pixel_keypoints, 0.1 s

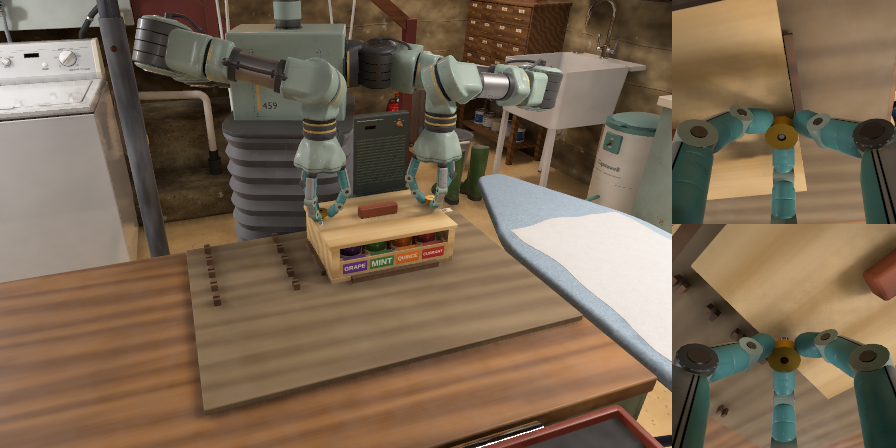R -29 -25 950, 0 89 46, 62 36 -70, 19, tips 0 -17 146, 15 9 146, -15 9 146. L 198 -53 1018, -1 88 47, 78 -28 55, 19, tips 0 17 145, 16 -9 145, -15 -9 145. Base. Camera 549, -1 -88 -47

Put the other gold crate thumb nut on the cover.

R483394503480480497488486508t500510496i488494494m513492493 L600379500598459496590463504t500495498i486505494m512504495 B500500500
